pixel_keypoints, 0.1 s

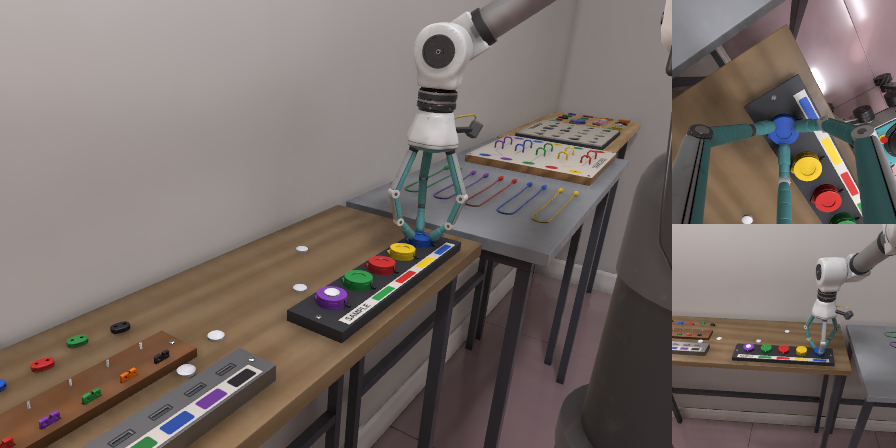R 141 13 941, -6 93 36, -7 35 -93, 27, tips 0 -19 197, 18 11 197, -16 10 197. Base. Camera 374, 6 -93 -35

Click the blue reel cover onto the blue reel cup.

R592411503582511494584521509t500497500i499499500m499500500 B500500500
